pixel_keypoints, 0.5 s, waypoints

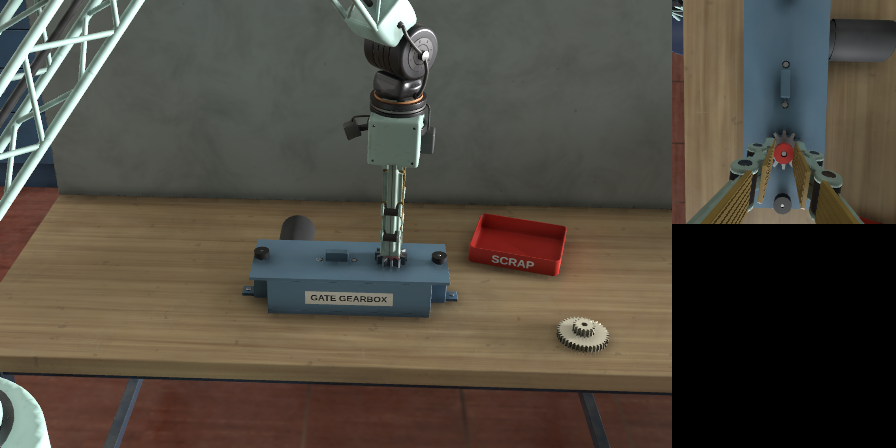R 96 23 1488, -1 87 50, 15 -49 86, 25. Base. Camera 884, 1 -87 -50

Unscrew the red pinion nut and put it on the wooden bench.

R557426500562525505548512495 B500500500
